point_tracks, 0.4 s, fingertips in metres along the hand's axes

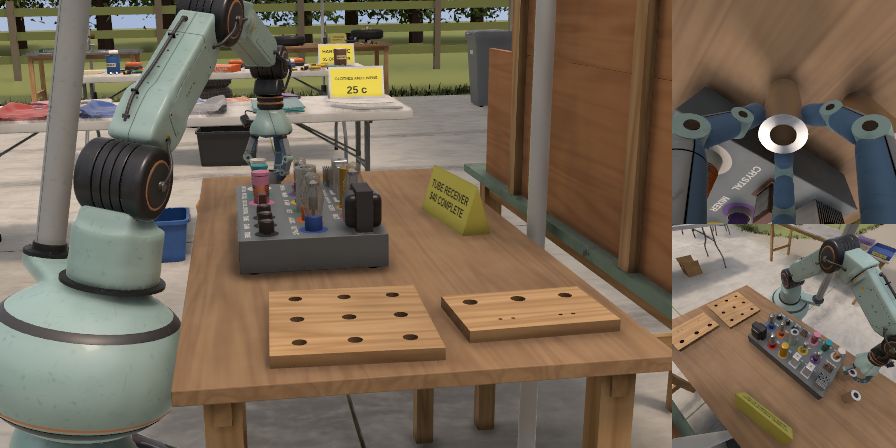R -144 -114 1914, 1 97 25, 96 -8 26, 34, tips 0 -26 145, 22 12 145, -21 12 145. Base. Camera 459, -2 -97 -26
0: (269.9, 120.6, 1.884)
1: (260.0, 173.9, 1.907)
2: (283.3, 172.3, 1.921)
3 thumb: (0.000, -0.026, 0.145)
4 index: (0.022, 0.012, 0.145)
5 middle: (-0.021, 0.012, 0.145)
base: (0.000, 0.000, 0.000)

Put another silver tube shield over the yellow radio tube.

0: (269.7, 108.0, 1.875)
1: (262.9, 161.6, 1.900)
2: (279.8, 160.5, 1.910)
3 thumb: (0.000, -0.015, 0.141)
4 index: (0.008, 0.004, 0.139)
5 middle: (-0.007, 0.004, 0.139)
